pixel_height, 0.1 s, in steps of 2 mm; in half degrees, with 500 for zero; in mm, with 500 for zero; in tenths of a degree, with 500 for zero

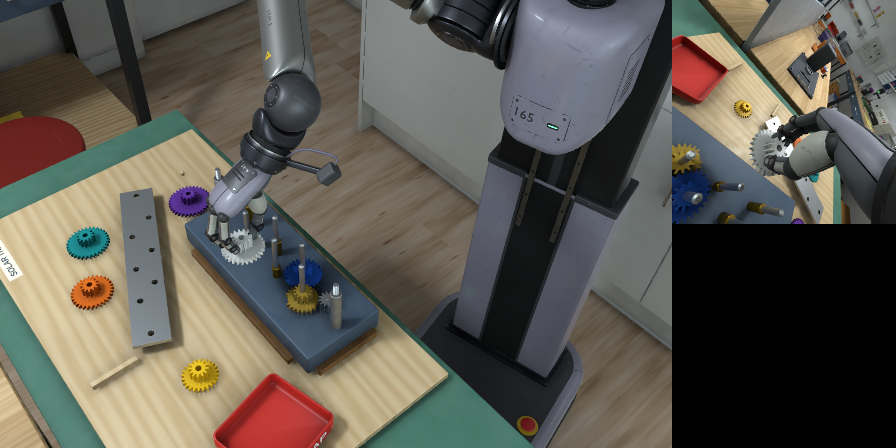R -122 703 620, 0 100 0, -82 0 -57, 18, tips 13 23 104, 21 53 105, 5 54 105, -8 35 48. Base. Camera 1730, 0 74 68, 100 -1 0

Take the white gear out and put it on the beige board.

R224273486500511501485t503518495i497488497m500493497r500501499 B500500500
